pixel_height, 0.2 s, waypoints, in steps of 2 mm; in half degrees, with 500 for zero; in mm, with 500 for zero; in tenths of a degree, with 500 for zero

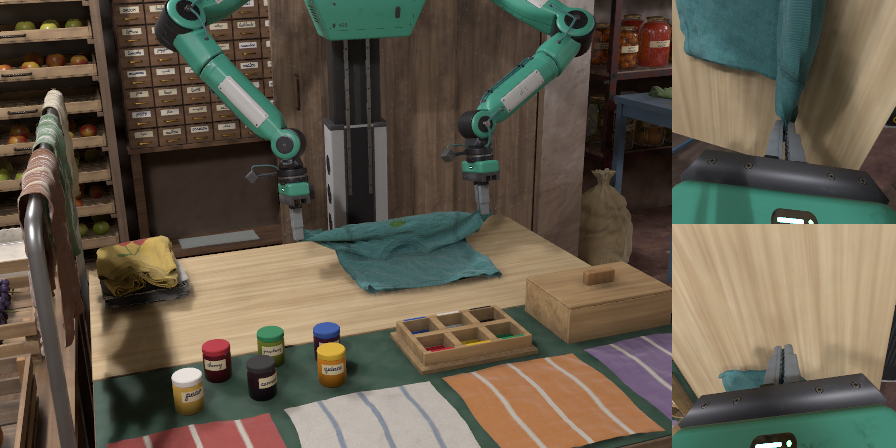R -109 602 1713, 6 98 -20, -29 21 93, 3. L 340 602 1851, 7 98 -19, -28 20 94, 5. Base. Camera 1462, -1 32 95, 100 4 0

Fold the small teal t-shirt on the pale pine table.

R296238421501500500502 L479213421501500500502 B500500500
